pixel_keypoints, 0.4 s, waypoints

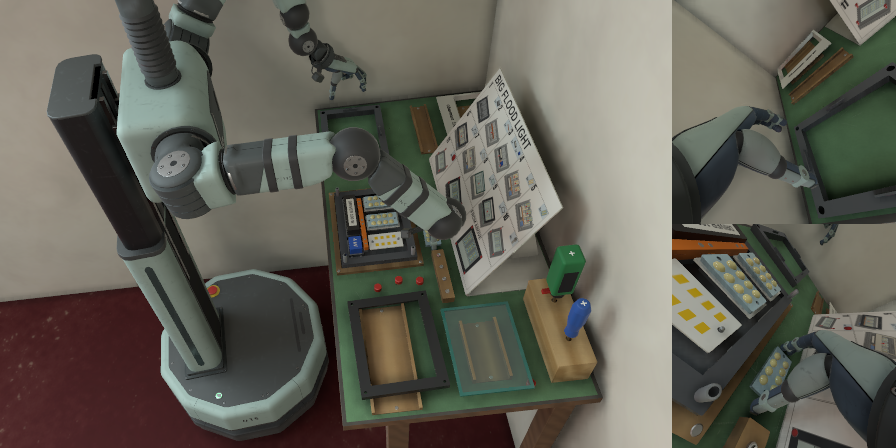R 221 16 1363, 8 62 78, -3 -78 62, 78, tips 13 -7 104, 19 82 106, 5 86 106, -8 33 56. L 30 -352 1556, 8 64 77, -93 33 -17, 76, tips 13 5 105, 20 -83 105, 5 -83 106, -8 -34 55. Base. Camera 1869, -8 -63 -77

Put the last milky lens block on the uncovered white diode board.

R596459500596532502591487498t500506500i501500499m500496500r500500500 L507243500495308500526294500t501499500i500501500m500500500r500500500 B500500500
